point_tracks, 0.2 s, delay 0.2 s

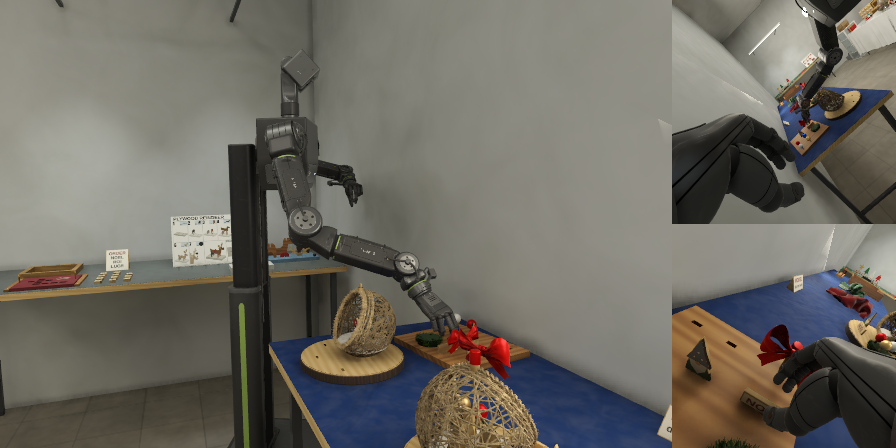R 285 285 1212, 26 95 19, 46 5 -88, 24, tips 13 21 104, 20 58 105, 5 58 105, -8 34 56, -18 33 50. L 70 -89 1968, 11 94 -32, -22 33 92, 22, tips 12 -22 104, 20 -56 106, 5 -57 105, -8 -34 56, -18 -33 50. Base. Camera 473, -2 -99 -10
0: (435.5, 290.4, 1.189)
1: (439.9, 331.1, 1.231)
2: (451.3, 335.4, 1.192)
3: (0.013, 0.021, 0.104)
4: (0.020, 0.058, 0.105)
5: (0.005, 0.058, 0.105)
6: (-0.008, 0.034, 0.056)
7: (-0.018, 0.033, 0.050)
10: (348.2, 175.6, 2.006)
11: (350.4, 203.5, 1.988)
12: (353.0, 199.8, 1.949)
13: (0.012, -0.022, 0.104)
14: (0.020, -0.056, 0.106)
15: (0.005, -0.057, 0.105)
16: (-0.008, -0.034, 0.056)
17: (-0.018, -0.033, 0.050)
base: (0.000, 0.000, 0.000)

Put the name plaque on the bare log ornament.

0: (437.9, 299.7, 1.193)
1: (442.4, 339.9, 1.234)
2: (453.9, 344.5, 1.196)
4: (0.020, 0.057, 0.105)
6: (-0.009, 0.033, 0.055)
7: (-0.017, 0.033, 0.050)
10: (348.2, 175.6, 2.006)
11: (350.5, 203.5, 1.988)
12: (353.0, 199.8, 1.949)
14: (0.020, -0.057, 0.106)
16: (-0.008, -0.034, 0.055)
